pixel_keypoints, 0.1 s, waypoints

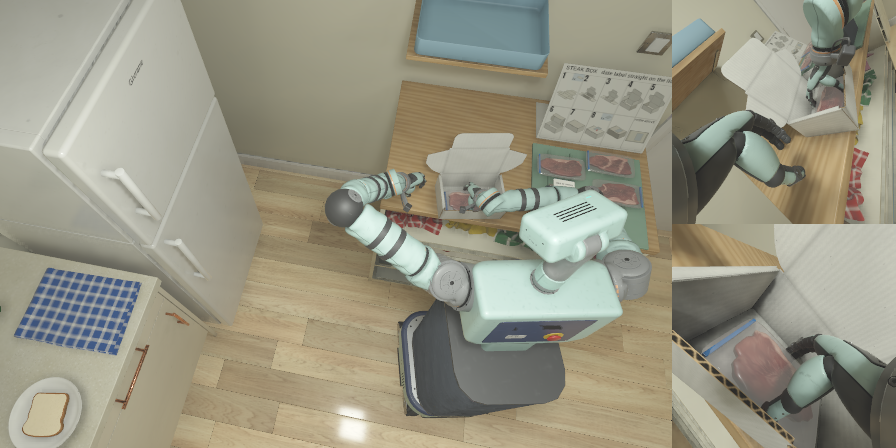R 471 -78 1539, 1 44 90, 0 -90 44, 81, tips 13 -9 104, 18 93 101, 4 93 103. L 259 -113 1425, 14 33 93, -74 66 -12, 35, tips 13 -15 104, 18 -63 105, 3 -63 105. Base. Camera 2250, -1 -44 -90

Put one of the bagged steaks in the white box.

R639440499632483501628450498t500506501i500497501m500497500 L578424500571456500583439500t500500500m500501500 B500499500
